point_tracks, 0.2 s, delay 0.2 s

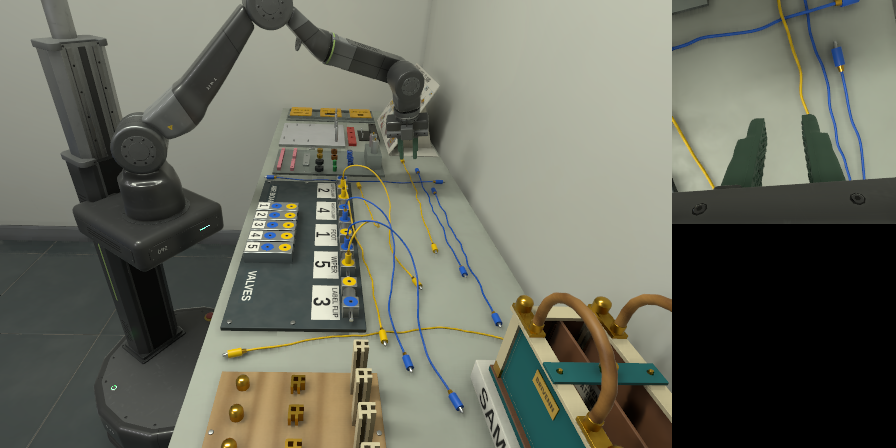R 209 -202 1152, 15 70 70, 98 0 -21, 26. Camera 570, 4 -85 -53
0: (406.1, 116.5, 1.068)
1: (399.1, 153.6, 1.156)
2: (415.4, 153.0, 1.147)

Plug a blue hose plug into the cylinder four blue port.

0: (432.1, 154.7, 1.071)
1: (424.3, 172.2, 1.188)
2: (438.4, 174.5, 1.177)
